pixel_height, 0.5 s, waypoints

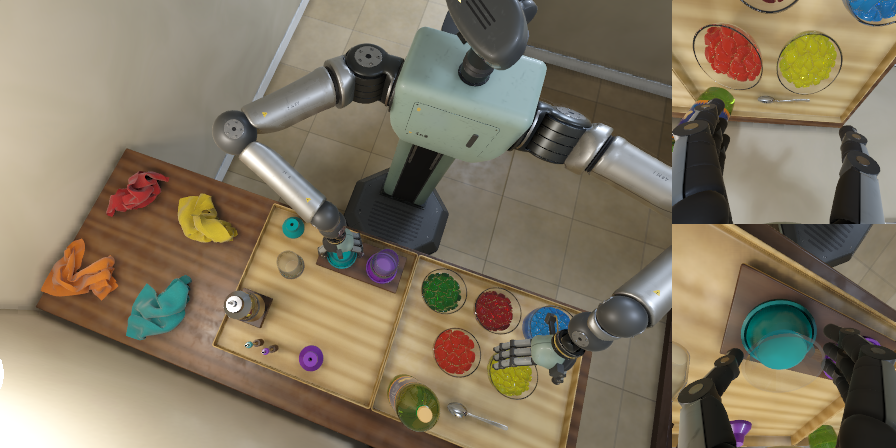R 10 1162 228, 13 98 -13, 98 -10 17, 94, tips 0 -58 145, 23 53 147, 0 54 147, -23 52 147. L 470 981 -105, -15 91 -39, 94 0 -35, 126, tips 0 76 145, 23 -74 147, 0 -74 147, -23 -74 147. Base. Camera 1232, -1 96 27, 100 1 0

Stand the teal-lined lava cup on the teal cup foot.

R340249098500500500501t500501500i500501500m500501500r500502500 L526367251 B500500500
